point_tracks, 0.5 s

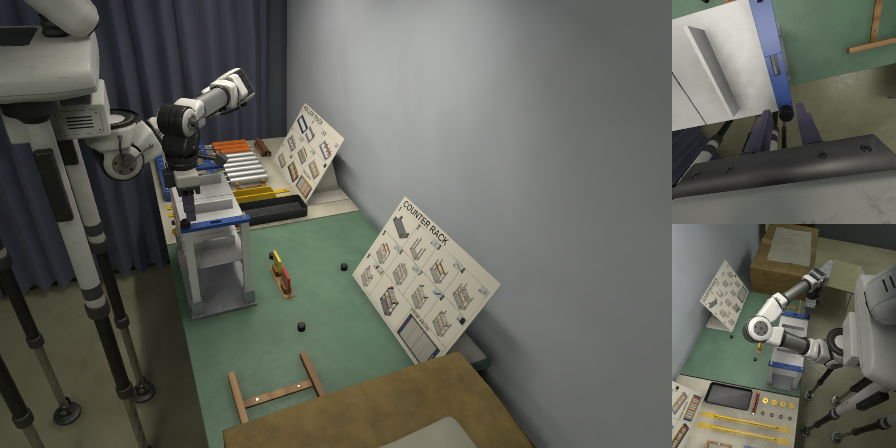R -346 -29 1060, -6 84 54, 42 51 -75, 32. Base. Camera 908, 6 -84 -55
0: (182.2, 164.7, 0.996)
1: (186.7, 205.5, 1.080)
2: (190.5, 216.4, 1.041)
base: (0.000, 0.000, 0.000)

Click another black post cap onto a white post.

0: (234.7, 153.8, 1.045)
1: (232.7, 192.5, 1.133)
2: (242.7, 204.3, 1.089)
